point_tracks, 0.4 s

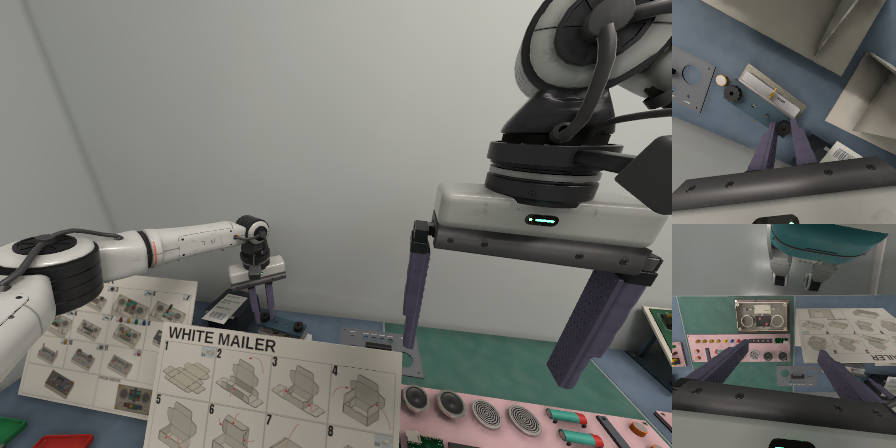R 149 129 239, 0 92 38, -95 -12 28, 128. L -197 253 639, 0 93 38, -90 16 -40, 25. Base. Camera 1389, 0 -93 -38
0: (513.6, 244.4, 0.193)
1: (567.5, 368.7, 0.219)
2: (404.7, 330.4, 0.259)
10: (258.2, 278.3, 0.594)
11: (255.1, 317.3, 0.630)
12: (271.7, 312.1, 0.648)
base: (0.000, 0.000, 0.000)

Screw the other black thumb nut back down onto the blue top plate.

0: (514.2, 244.5, 0.193)
1: (568.1, 368.9, 0.218)
2: (405.1, 330.5, 0.259)
10: (258.2, 278.3, 0.594)
11: (253.2, 318.0, 0.628)
12: (273.5, 311.4, 0.651)
base: (0.000, 0.000, 0.001)
